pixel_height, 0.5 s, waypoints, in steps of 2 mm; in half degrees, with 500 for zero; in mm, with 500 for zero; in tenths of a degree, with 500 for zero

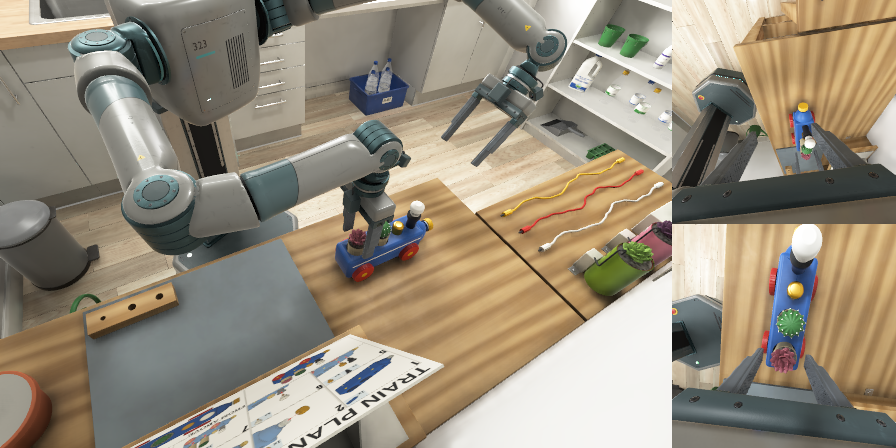R 93 609 460, 0 100 -1, 49 -1 -87, 75. L 350 505 680, -49 83 -27, 48 0 -87, 99. Base. Camera 1506, 5 77 63, 100 -7 0

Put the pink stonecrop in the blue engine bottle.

R346214491500500500500 L460147500500500500500 B500500500
